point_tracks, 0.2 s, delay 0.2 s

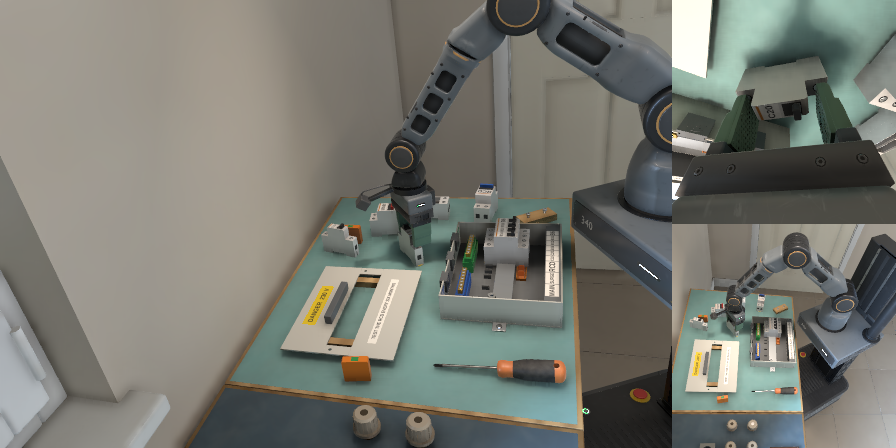R 166 17 1243, 16 86 48, -32 -42 85, 61. Base. Camera 703, -16 -86 -49
0: (408.0, 180.1, 1.185)
1: (421.9, 239.4, 1.209)
2: (405.4, 222.8, 1.278)
base: (0.000, 0.000, 0.000)

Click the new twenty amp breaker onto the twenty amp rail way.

0: (408.0, 180.3, 1.185)
1: (417.7, 235.2, 1.226)
2: (409.3, 226.7, 1.261)
